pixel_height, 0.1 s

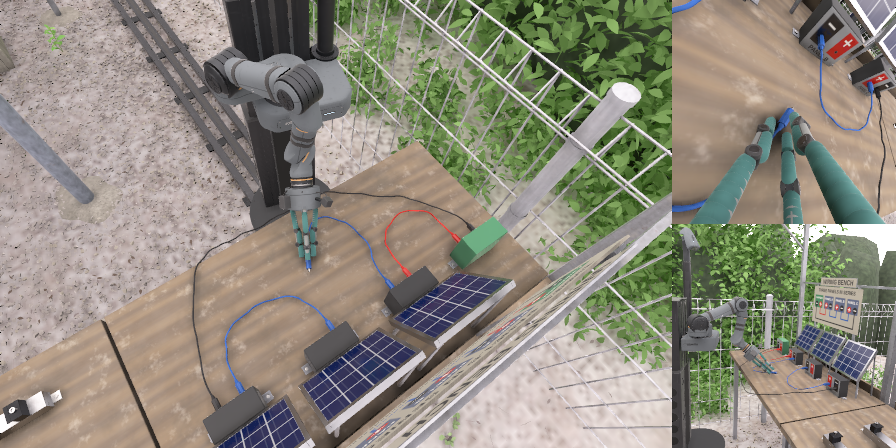R -37 1070 468, 9 64 -77, 6 -77 -63, 27. Base. Camera 1093, 4 88 47, 100 -4 0

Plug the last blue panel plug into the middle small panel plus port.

R307253019500500500473 B500500500
